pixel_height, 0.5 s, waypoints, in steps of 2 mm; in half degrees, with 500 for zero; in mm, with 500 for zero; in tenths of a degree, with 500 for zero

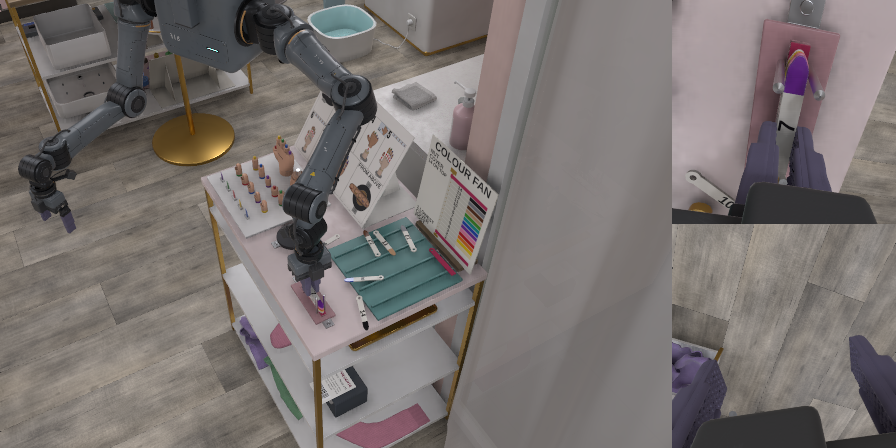R -839 1400 1387, 0 100 0, -86 0 51, 94. L -65 1269 1026, 0 100 0, -87 0 -49, 13. Base. Camera 2097, 0 71 70, 100 0 0

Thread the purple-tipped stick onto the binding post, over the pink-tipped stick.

R058221348500500500500 L310287413500500500511 B500500500
